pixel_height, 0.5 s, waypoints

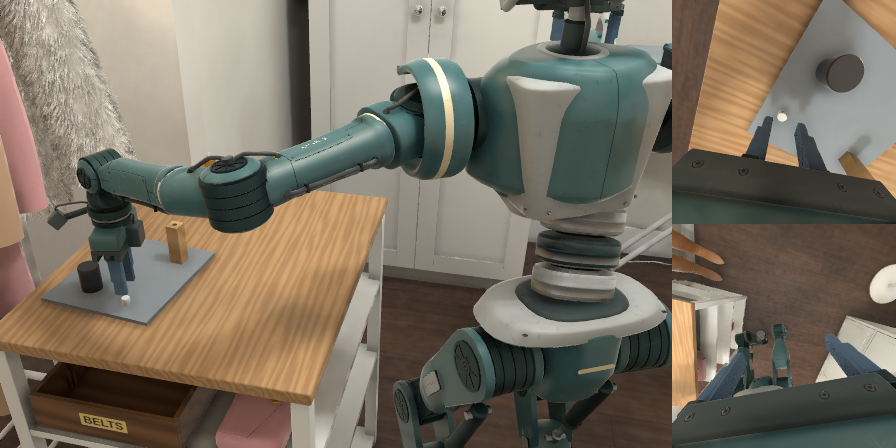R 498 348 1346, 0 100 0, 97 0 24, 110. L -367 645 949, 1 100 0, 1 0 100, 32. Base. Camera 700, 0 49 87, 100 0 0

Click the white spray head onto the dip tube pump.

R581046352 L123287042500499500500 B500500500
